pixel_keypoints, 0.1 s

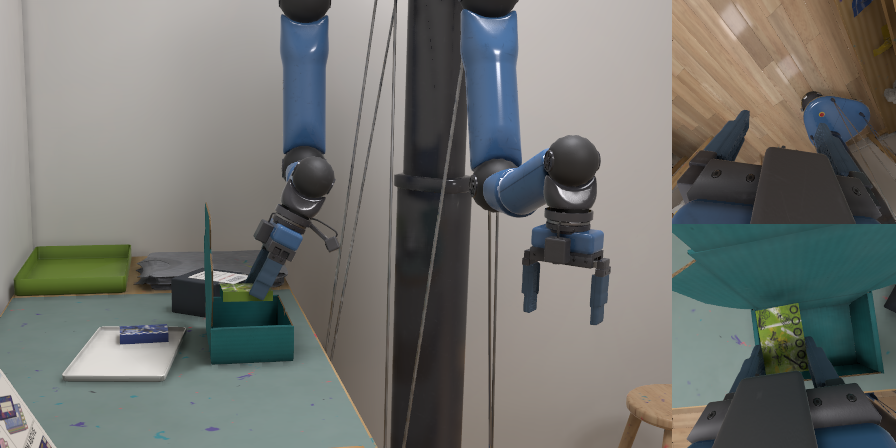R -144 113 1629, -47 88 5, -22 -18 96, 57. L 340 128 1350, -2 98 18, -80 -12 58, 94. Base. Camera 527, 2 -98 -18

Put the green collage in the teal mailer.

R445521506419617510414601506 L729508500 B500500500
